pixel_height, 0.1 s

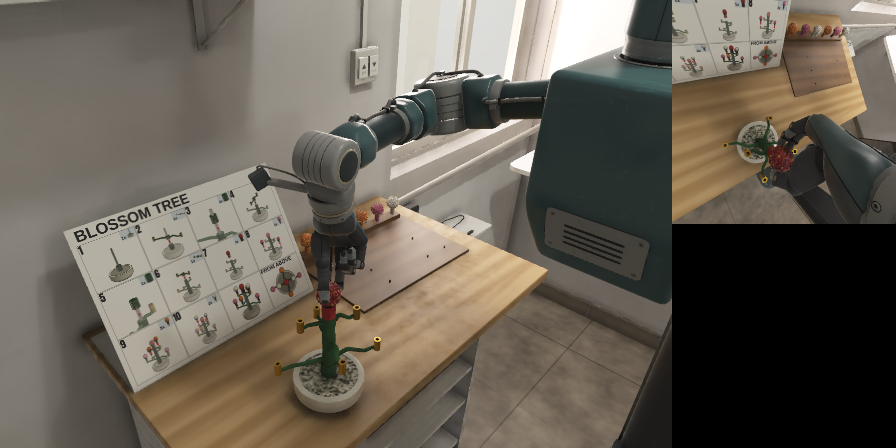R -9 488 634, -3 89 -46, 21 46 87, 35, tips 14 21 124, 24 72 126, 6 72 125, -10 42 59, -22 40 54. Camera 703, 0 50 87, 100 -1 0

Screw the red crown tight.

R327290215499513500485t501506499i500498499m500497499r500499500l501500500
